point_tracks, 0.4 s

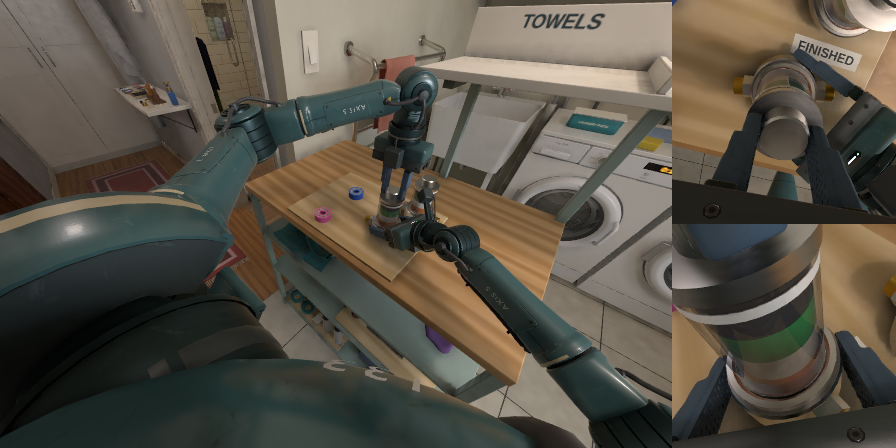R 136 2 604, -42 -16 89, 87 -33 35, 77. L 136 -79 528, 0 74 68, 76 44 -47, 35. Base. Camera 439, 0 -74 -68
0: (418.9, 232.5, 0.497)
1: (370.6, 229.9, 0.587)
2: (399.1, 217.8, 0.621)
10: (403.0, 139.1, 0.447)
11: (403.1, 193.7, 0.515)
12: (382.5, 185.3, 0.541)
base: (0.000, 0.000, 0.000)

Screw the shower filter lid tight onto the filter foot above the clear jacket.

0: (419.2, 232.4, 0.496)
1: (372.2, 229.0, 0.587)
2: (397.9, 218.1, 0.618)
10: (402.9, 139.8, 0.447)
11: (393.4, 192.6, 0.521)
12: (391.6, 187.5, 0.536)
